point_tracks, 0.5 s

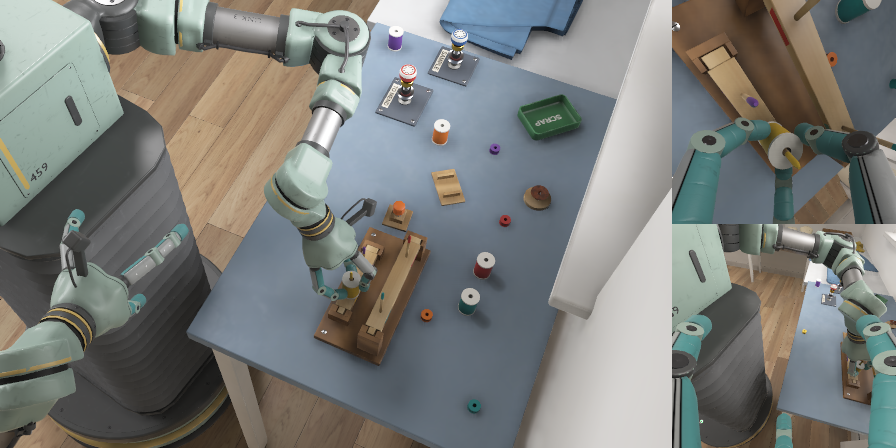R -270 37 963, 20 -50 84, 83 54 12, 142, tips 0 -82 147, 71 41 147, -71 41 147. L 28 101 1251, 37 65 67, 83 8 -55, 29, tips 0 20 145, 21 -11 146, -20 -12 146. Camera 1184, 0 -53 -85
0: (85.2, 306.0, 0.862)
1: (75.9, 218.1, 0.953)
2: (182.7, 284.0, 0.973)
3: (0.000, -0.082, 0.147)
4: (0.071, 0.041, 0.147)
5: (-0.071, 0.041, 0.147)
10: (324.7, 237.9, 1.172)
11: (363.5, 284.2, 1.238)
12: (339.5, 280.5, 1.265)
13: (0.000, 0.020, 0.145)
14: (0.021, -0.011, 0.146)
15: (-0.020, -0.012, 0.146)

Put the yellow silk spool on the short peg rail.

0: (85.1, 306.1, 0.862)
1: (75.9, 218.2, 0.953)
2: (182.8, 284.0, 0.973)
10: (324.3, 233.4, 1.160)
11: (365.2, 280.8, 1.224)
12: (337.7, 276.6, 1.255)
13: (0.000, 0.024, 0.146)
14: (0.025, -0.013, 0.146)
15: (-0.023, -0.014, 0.146)
